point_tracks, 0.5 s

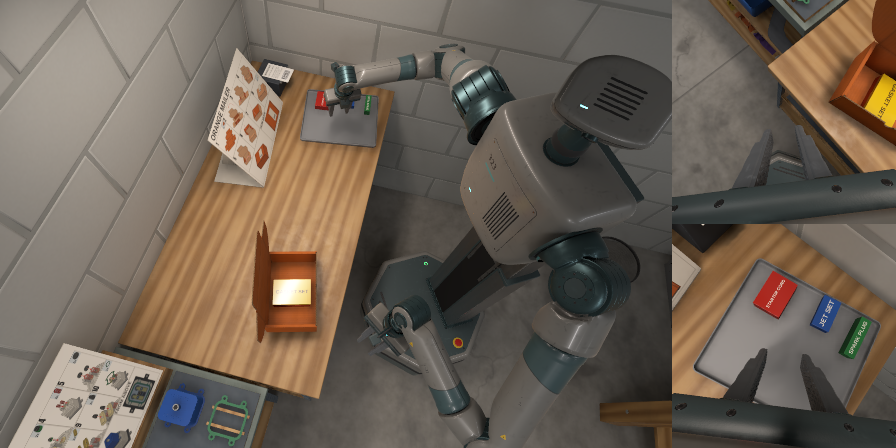R 11 -449 1589, -9 14 99, 97 -22 12, 54. L 89 343 1139, -34 52 79, -66 -72 19, 36. Base. Camera 1329, 4 -43 -90
0: (340.9, 96.6, 1.471)
1: (328.7, 111.9, 1.585)
2: (346.6, 108.4, 1.593)
10: (384.7, 330.6, 1.044)
11: (359.8, 335.9, 1.144)
12: (373.0, 351.2, 1.133)
base: (0.000, 0.000, 0.000)

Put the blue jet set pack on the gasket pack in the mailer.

0: (350.2, 78.8, 1.542)
1: (339.7, 91.4, 1.661)
2: (357.4, 92.5, 1.662)
10: (384.8, 330.6, 1.044)
11: (359.8, 335.9, 1.144)
12: (373.1, 351.2, 1.133)
